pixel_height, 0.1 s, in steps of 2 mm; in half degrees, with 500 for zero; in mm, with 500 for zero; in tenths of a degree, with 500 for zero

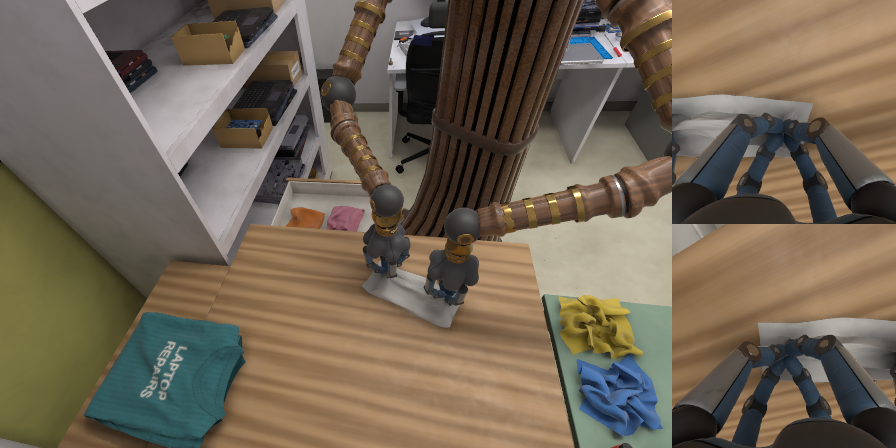R 55 878 592, -1 100 -2, 20 -2 -98, 0, tips 0 -7 177, 16 1 175, 1 12 172, -11 5 177. L 216 877 492, 0 100 -2, 97 1 24, 2, tips 0 8 178, 13 -1 177, 0 -14 174, -14 -3 178. Base. Camera 1699, -8 74 66, 99 11 0

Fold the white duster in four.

R385266411501500500500t500525481i469500477m500475481r537495471 L446292411500500500498t500473480i465501473m500528479r539503471 B500500500
